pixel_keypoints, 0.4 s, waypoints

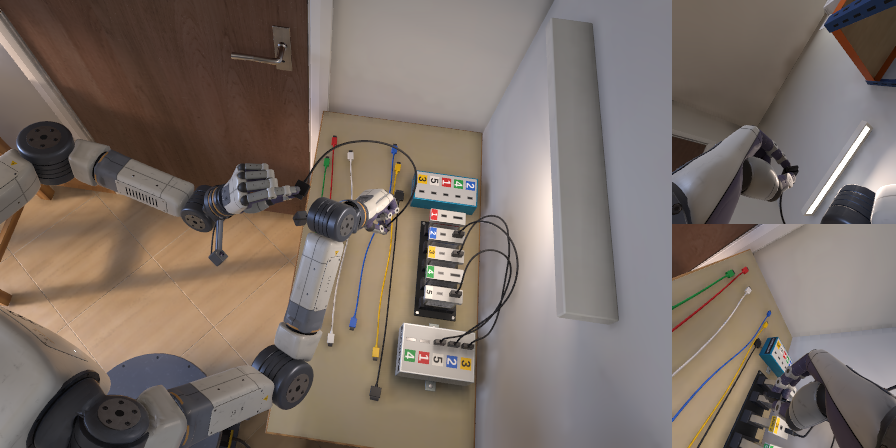R 107 0 1134, 50 51 70, 29 -86 42, 3, tips 14 33 124, 25 51 125, 8 51 125, -10 41 57, -22 41 52. L -74 -56 876, 99 -13 -8, 10 15 98, 0, tips 16 -38 124, 16 -57 125, 7 -46 62, -10 -43 56, -22 -42 51. Base. Camera 2000, 4 -40 -91

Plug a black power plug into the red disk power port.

R547438473574481477575471475t503529489i495486495m497487494r500501499l500501499 L392456541457440540456440541t502491497i501509497m500500500r500500500l500500501 B500500500
